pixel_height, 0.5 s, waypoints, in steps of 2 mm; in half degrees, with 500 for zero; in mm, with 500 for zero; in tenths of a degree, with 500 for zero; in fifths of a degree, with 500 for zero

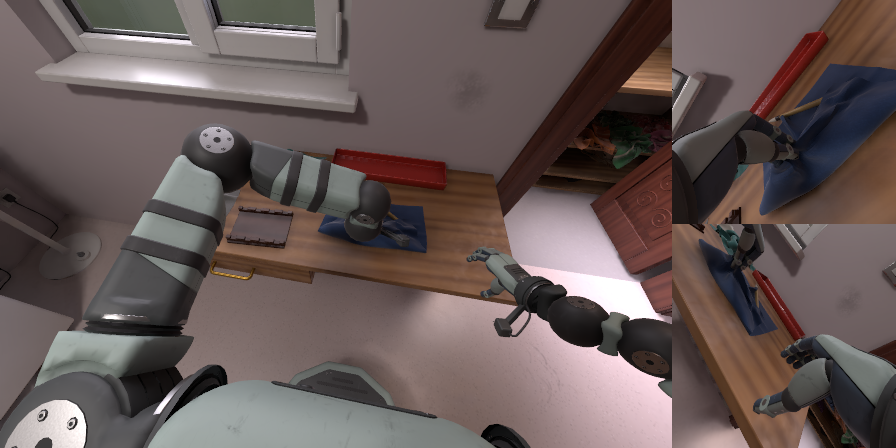R 318 540 234, -6 97 25, -16 -26 95, 66, tips 12 0 105, 17 79 105, 3 79 105, -10 79 102. L 81 551 379, 1 100 9, -17 9 -98, 0, tips 13 -36 105, 20 -45 106, 3 -38 106, -10 -38 102. Base. Head 10 55. Camera 1410, 0 82 57, 100 0 0

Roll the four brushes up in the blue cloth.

R478275435500500500501t500500500i500500500m500500500r500500500 L367224437504504496501t503466483i495522490m502509495r500500500 B500500500
